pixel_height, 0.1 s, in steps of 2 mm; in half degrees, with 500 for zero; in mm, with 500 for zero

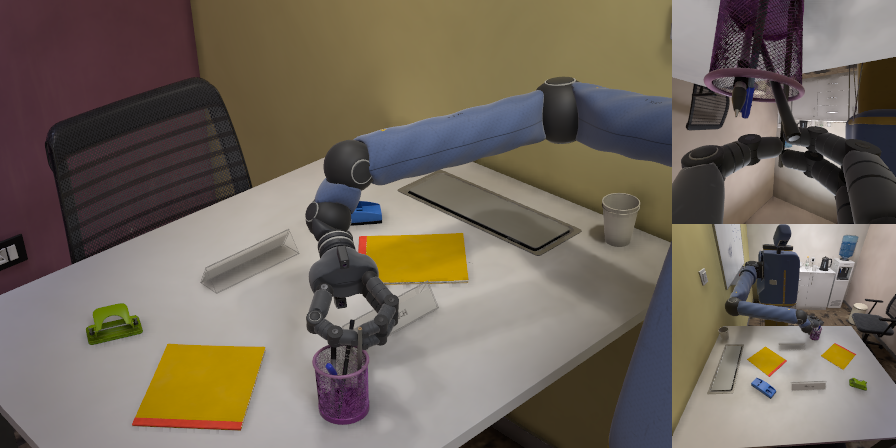R -16 926 1270, 18 30 -94, 98 -1 18, 0, tips 0 -13 159, 15 9 160, -15 8 161. Camera 1827, -3 49 87, 100 6 0

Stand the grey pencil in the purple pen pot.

R360340450500500500504t500497500i500504500m500503500
